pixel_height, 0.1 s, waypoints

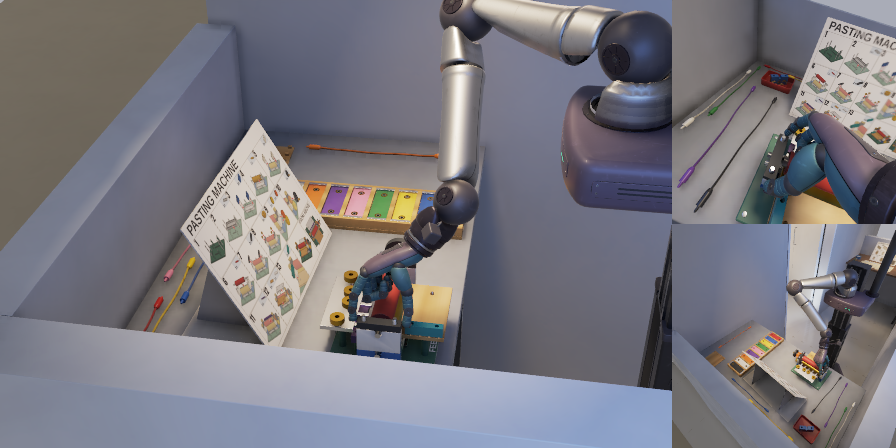R 47 1039 1311, -8 92 -39, -98 0 20, 54, tips 16 0 125, 15 93 125, 7 45 63, -10 42 57, -22 41 52. Base. Camera 1156, -1 54 84, 100 3 0

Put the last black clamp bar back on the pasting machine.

R373296155500500500507t499495500i500505500m500500506r500499503l500499503 B501500500
